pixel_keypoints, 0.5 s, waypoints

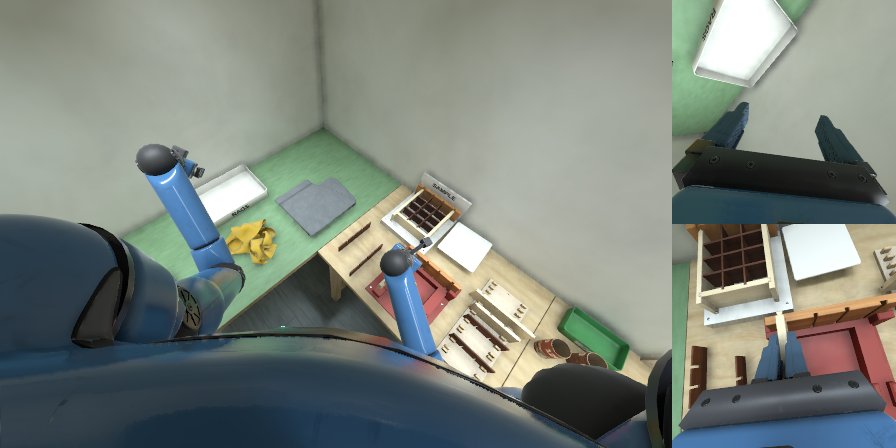R 263 113 791, 48 3 88, 66 64 -39, 11. L -485 -190 713, -36 -21 91, -83 -38 -42, 94. Base. Camera 861, 0 -52 -85

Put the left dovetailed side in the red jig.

R565553516569545510574552516 L336408500 B500500500
